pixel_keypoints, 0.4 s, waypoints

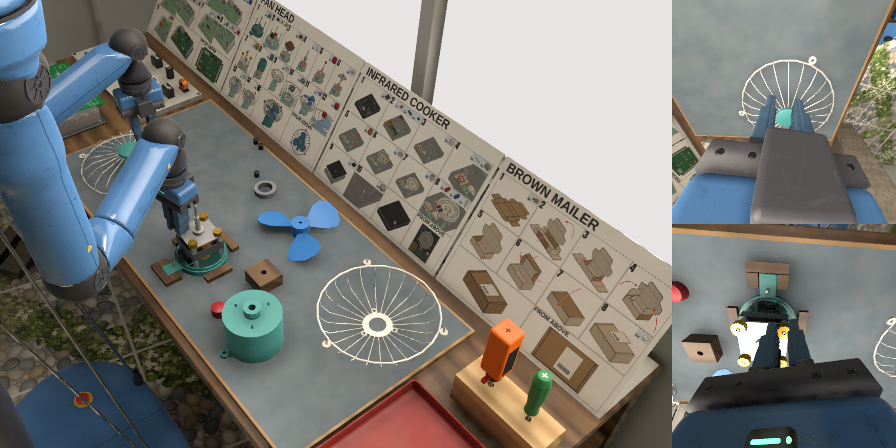R -325 2 1462, -3 72 69, -79 -44 42, 16. L -427 -200 1596, -3 72 70, -86 34 -38, 24. Base. Camera 1131, 3 -72 -70

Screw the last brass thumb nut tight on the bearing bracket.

R335434500342505500342495500 L302298500 B500500500
